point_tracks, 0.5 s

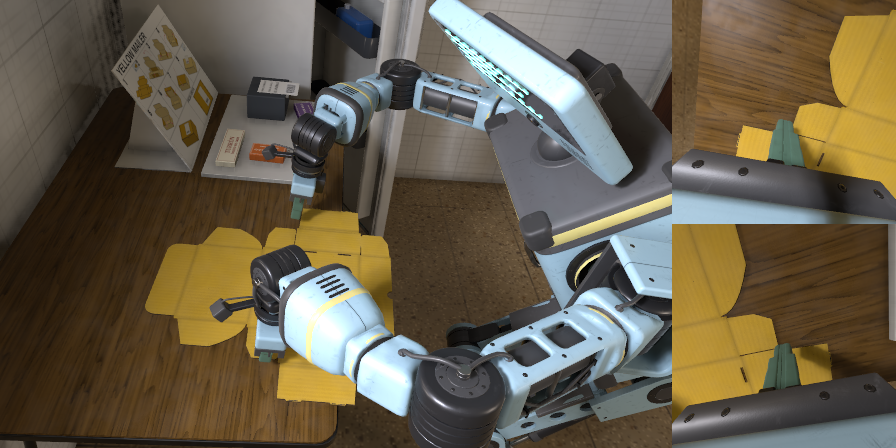R -89 -26 1222, -22 74 64, 3 -65 76, 0. L -120 223 929, -20 72 66, -3 -68 73, 0. Base. Camera 1577, 8 -75 -65
0: (305.1, 169.1, 1.145)
1: (294.9, 214.5, 1.214)
2: (295.7, 208.8, 1.229)
10: (273.3, 309.5, 0.850)
11: (265.3, 347.9, 0.937)
12: (264.5, 357.9, 0.922)
base: (0.000, 0.000, 0.000)

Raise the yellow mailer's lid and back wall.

0: (358.2, 199.7, 1.083)
1: (345.9, 259.7, 1.121)
2: (346.7, 227.4, 1.199)
10: (245.7, 342.9, 0.810)
11: (246.2, 350.8, 0.923)
12: (252.1, 360.9, 0.918)
